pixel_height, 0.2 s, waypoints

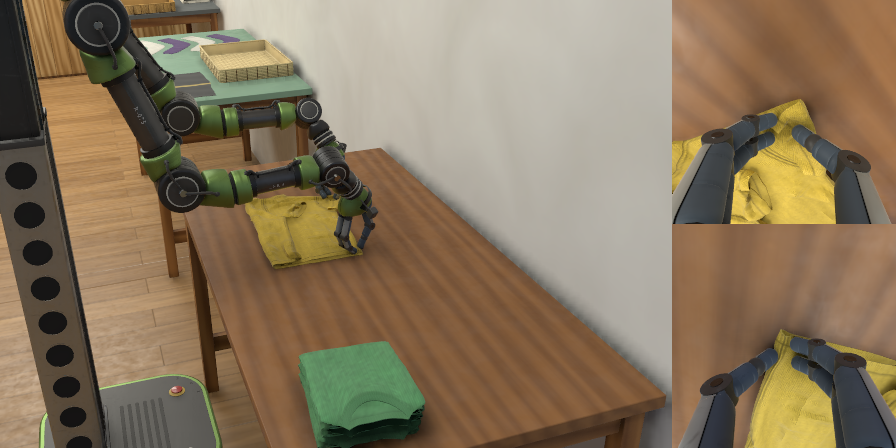R 27 858 1673, 0 100 -1, -79 0 -62, 13, tips 0 -15 145, 12 15 146, -12 15 147. L -35 851 1983, 0 100 0, 83 0 -56, 17, tips 0 17 145, 12 -16 147, -12 -17 146. Base. Camera 876, -1 43 90, 100 3 0

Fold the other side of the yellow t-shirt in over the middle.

R353245018500500501493t500505500i500495500m500495500 L332193025500501499493t500496500i500505500m500504500 B500500500
